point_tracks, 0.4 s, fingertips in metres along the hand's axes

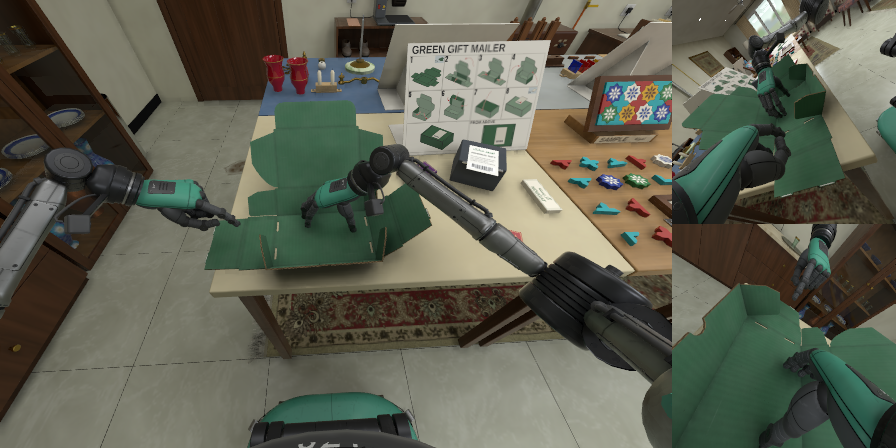R -14 2 601, -3 63 78, -99 -14 8, 96, tips 15 -8 124, 21 101 125, 4 104 125, -12 102 122, -28 101 104. L -276 9 536, 16 59 79, -94 34 -6, 0, tips 33 -78 95, 29 -110 121, 6 -40 64, -10 -37 59, -22 -37 54. Base. Head -3 43. Camera 1282, 1 -63 -77
0: (329.9, 186.9, 0.507)
1: (353.2, 227.2, 0.597)
2: (305.8, 220.5, 0.605)
3 thumb: (0.015, -0.008, 0.124)
4 index: (0.021, 0.101, 0.125)
5 middle: (0.004, 0.104, 0.125)
6 ring: (-0.012, 0.102, 0.122)
7 little: (-0.028, 0.101, 0.104)
10: (167.7, 187.9, 0.440)
11: (201.7, 228.6, 0.535)
12: (210.8, 225.5, 0.536)
13 thumb: (0.033, -0.078, 0.095)
14 index: (0.029, -0.110, 0.121)
15 middle: (0.006, -0.040, 0.064)
16 ring: (-0.010, -0.037, 0.059)
17 little: (-0.022, -0.037, 0.054)
base: (0.000, 0.000, 0.000)
head: (-0.052, 0.752)

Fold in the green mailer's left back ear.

0: (330.3, 190.7, 0.517)
1: (353.4, 230.0, 0.604)
2: (307.6, 223.9, 0.614)
3 thumb: (0.016, -0.008, 0.124)
5 middle: (0.004, 0.102, 0.126)
10: (170.2, 166.6, 0.487)
11: (202.1, 207.1, 0.582)
12: (210.3, 204.1, 0.583)
16 ring: (-0.010, -0.038, 0.059)
17 little: (-0.022, -0.037, 0.055)
head: (-0.049, 0.753)
